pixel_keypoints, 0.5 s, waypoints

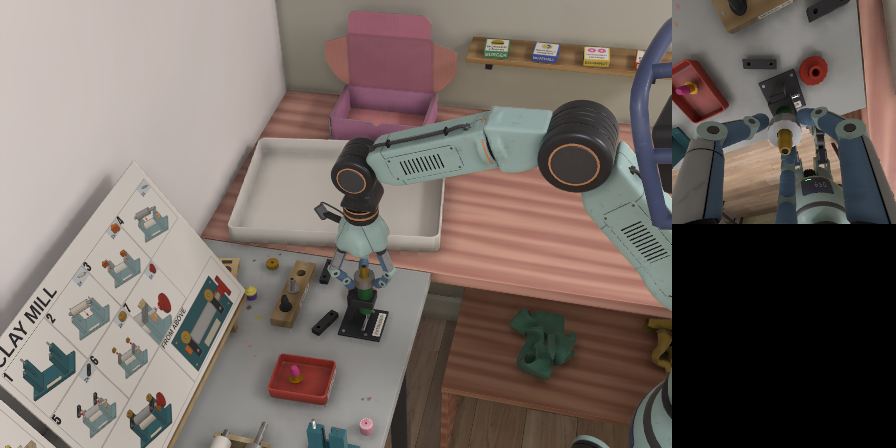R 52 97 1503, 6 75 66, 92 -29 24, 39, tips 0 -28 145, 28 9 146, -18 17 145. Base. Camera 1196, -7 -75 -66

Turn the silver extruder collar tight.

R525498495510582495544564496t500496501i501507500m491500501 B500500500
